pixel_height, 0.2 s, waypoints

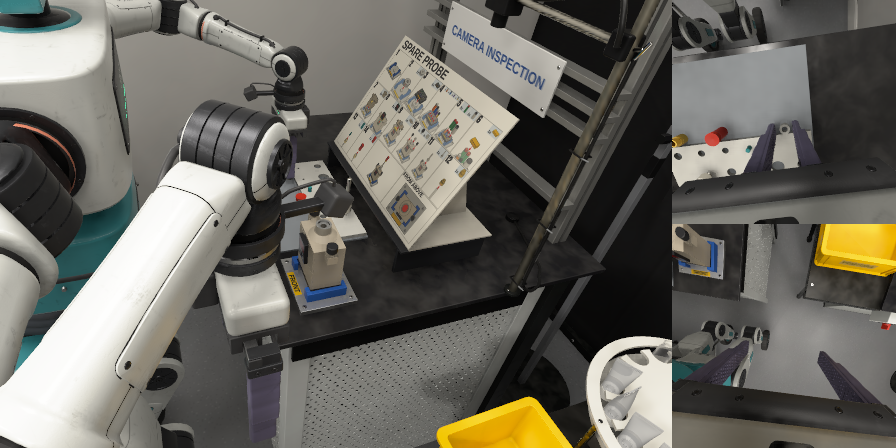R -53 429 283, 0 100 0, 35 0 -93, 128. L -61 620 966, 0 100 0, -35 0 94, 30. Base. Camera 653, 6 63 78, 100 -9 0

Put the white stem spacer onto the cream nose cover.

R246366224 L286171024500500500500 B500500500
